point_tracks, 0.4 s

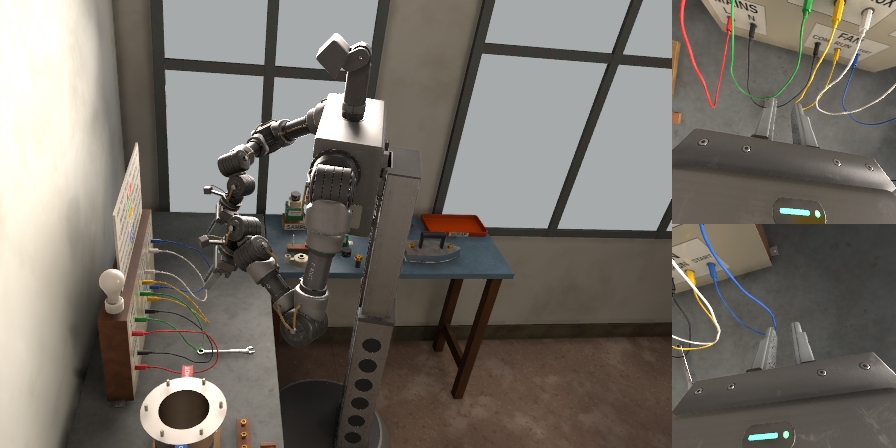R -428 30 2007, -55 75 36, -15 -52 84, 22. L -368 168 1689, -55 74 38, -15 -54 83, 22. Base. Camera 1317, 12 -84 -52
0: (227.2, 205.1, 1.963)
1: (210.1, 234.9, 1.990)
2: (210.4, 228.5, 2.025)
10: (227.5, 251.1, 1.643)
11: (207.6, 276.7, 1.706)
12: (207.2, 285.7, 1.671)
base: (0.000, 0.000, 0.000)

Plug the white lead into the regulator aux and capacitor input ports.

0: (228.6, 207.5, 1.970)
1: (211.7, 237.2, 1.997)
2: (212.0, 230.6, 2.032)
10: (229.1, 253.7, 1.647)
11: (209.2, 279.4, 1.710)
12: (208.8, 288.3, 1.675)
